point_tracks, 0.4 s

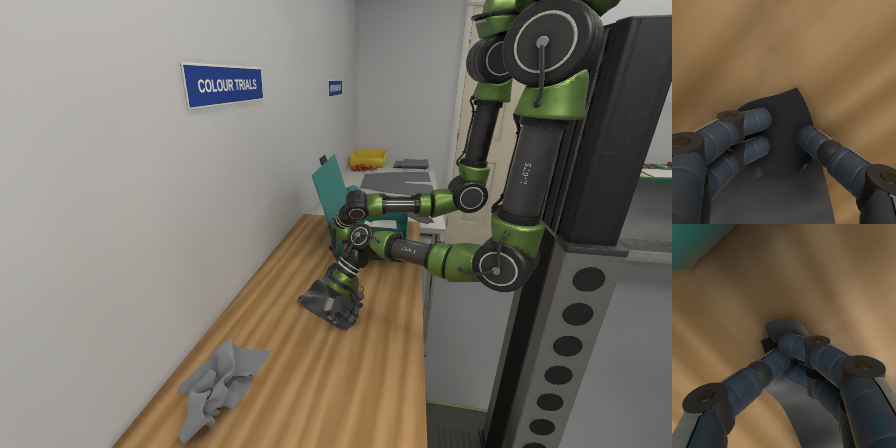R 15 128 1245, 0 92 38, 74 26 -62, 0, tips 0 -4 146, 12 5 147, -12 6 147. L 18 263 972, 0 92 39, -88 19 -44, 19, tips 0 19 145, 12 -18 147, -12 -18 147. Base. Camera 1494, 0 -92 -38
0: (339.1, 228.1, 1.199)
1: (337.0, 258.0, 1.251)
2: (341.2, 259.8, 1.239)
3: (0.000, -0.004, 0.146)
4: (0.012, 0.005, 0.147)
5: (-0.012, 0.006, 0.147)
10: (341.7, 280.4, 0.926)
11: (335.3, 319.4, 0.964)
12: (347.6, 315.1, 0.981)
13: (0.000, 0.019, 0.145)
14: (0.012, -0.018, 0.147)
15: (-0.012, -0.018, 0.147)
base: (0.000, 0.000, 0.000)

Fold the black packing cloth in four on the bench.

0: (339.1, 228.0, 1.199)
1: (336.9, 257.9, 1.252)
2: (341.2, 259.7, 1.239)
3: (0.000, 0.019, 0.132)
4: (0.012, -0.012, 0.138)
5: (-0.012, -0.013, 0.138)
10: (342.0, 282.0, 0.921)
11: (335.3, 321.3, 0.958)
12: (348.1, 316.9, 0.976)
13: (0.000, 0.020, 0.145)
14: (0.012, -0.017, 0.147)
